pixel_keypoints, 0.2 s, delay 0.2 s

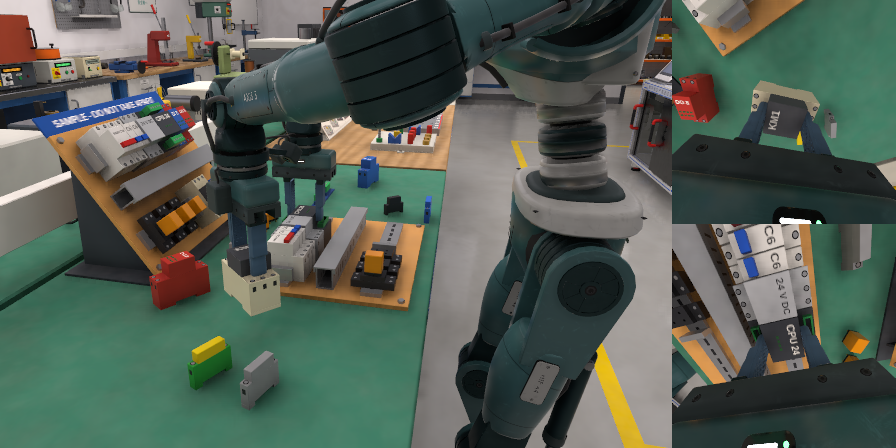R -58 -22 974, 0 93 37, -97 -9 22, 45. L -119 47 693, 0 93 37, 57 30 -76, 45. Base. Camera 420, 0 -93 -37

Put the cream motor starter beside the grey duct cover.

R467388498482481499455477497 L409422499423560505406538494 B500500500
